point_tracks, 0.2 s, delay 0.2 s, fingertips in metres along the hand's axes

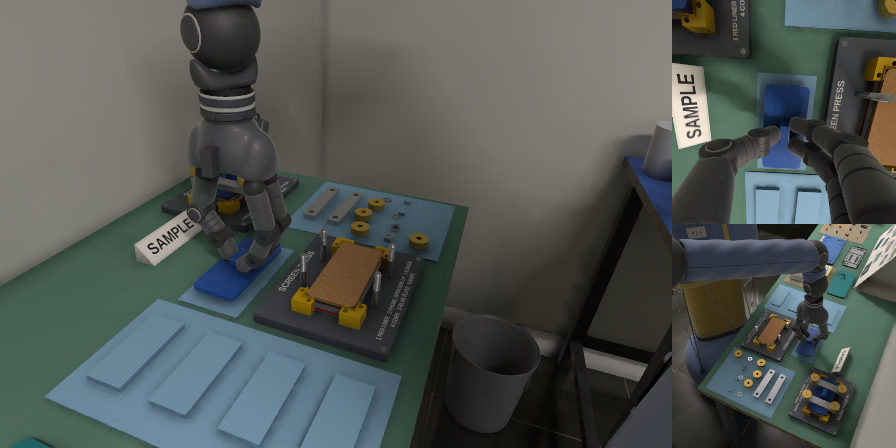R -127 33 570, -4 87 50, 93 21 -29, 9, tips 0 -16 176, 15 16 177, -15 16 178. Camera 1157, 4 -87 -50
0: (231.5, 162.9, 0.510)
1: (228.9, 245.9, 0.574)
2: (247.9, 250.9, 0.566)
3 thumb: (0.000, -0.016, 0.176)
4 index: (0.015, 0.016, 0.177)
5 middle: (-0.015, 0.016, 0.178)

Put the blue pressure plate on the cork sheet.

0: (238.5, 135.0, 0.491)
1: (238.0, 224.8, 0.553)
2: (251.7, 228.2, 0.547)
3 thumb: (0.000, -0.003, 0.171)
4 index: (0.015, 0.006, 0.174)
5 middle: (-0.015, 0.006, 0.174)
